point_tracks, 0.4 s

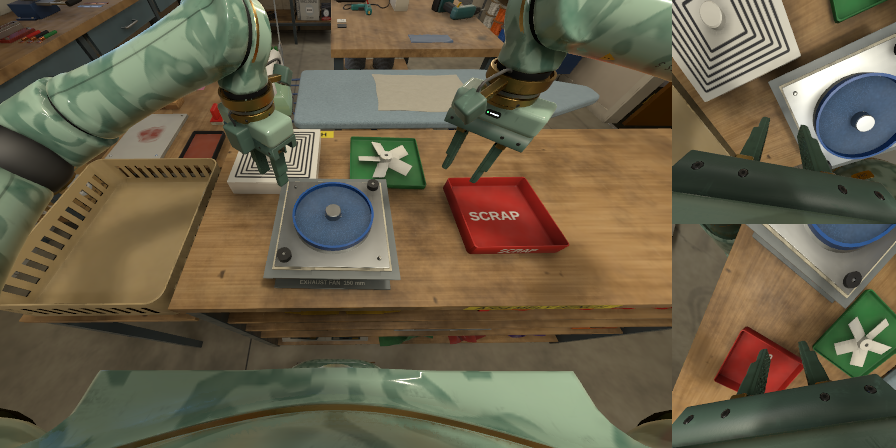R 219 -97 386, 1 55 83, -74 -56 38, 41. L -119 -96 419, 0 54 84, 79 52 -33, 40. Base. Camera 447, 0 -55 -84
0: (505.5, 94.6, 0.286)
1: (479.1, 174.8, 0.375)
2: (445.6, 158.6, 0.397)
10: (251.7, 109.4, 0.318)
11: (282.9, 178.8, 0.409)
12: (260.7, 164.6, 0.428)
base: (0.000, 0.000, 0.000)

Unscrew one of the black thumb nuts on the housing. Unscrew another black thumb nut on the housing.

0: (426.2, 98.4, 0.308)
1: (418.2, 173.7, 0.396)
2: (390.6, 157.5, 0.420)
10: (251.5, 150.0, 0.265)
11: (272.7, 225.8, 0.349)
12: (275.7, 196.2, 0.382)
